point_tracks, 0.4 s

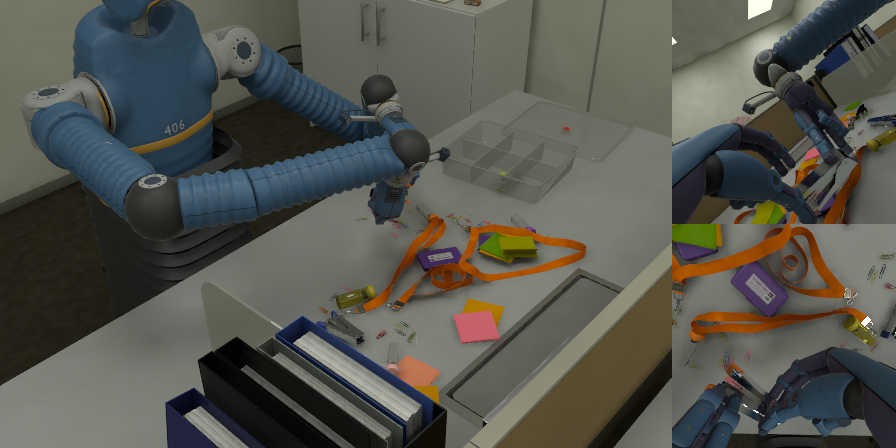R 98 -67 1663, -23 -12 96, -6 99 11, 20, tips 15 25 145, 24 61 142, 7 60 141, -9 36 58. L 148 -100 1691, 11 99 4, -37 1 93, 50, tips 15 -9 144, 24 -74 142, 6 -74 142, -9 -31 70. Camera 1032, -5 -82 -56
0: (396.0, 197.5, 1.548)
1: (379.7, 183.6, 1.661)
2: (378.5, 201.8, 1.666)
3: (0.015, 0.025, 0.145)
4: (0.024, 0.061, 0.142)
5: (0.007, 0.060, 0.141)
6: (-0.009, 0.036, 0.058)
10: (394.8, 125.3, 1.687)
11: (393.6, 179.4, 1.724)
12: (407.8, 177.5, 1.659)
13: (0.015, -0.009, 0.144)
14: (0.024, -0.074, 0.142)
15: (0.006, -0.074, 0.142)
16: (-0.009, -0.031, 0.070)

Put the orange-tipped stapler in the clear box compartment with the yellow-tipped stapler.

0: (396.0, 197.4, 1.548)
1: (379.6, 186.8, 1.662)
2: (378.8, 198.4, 1.665)
3: (0.016, 0.034, 0.145)
4: (0.023, 0.055, 0.140)
5: (0.006, 0.056, 0.140)
10: (393.0, 131.9, 1.689)
11: (395.1, 185.3, 1.713)
12: (403.0, 184.5, 1.677)
13: (0.015, -0.024, 0.144)
14: (0.024, -0.059, 0.142)
15: (0.006, -0.059, 0.142)
16: (-0.009, -0.031, 0.071)
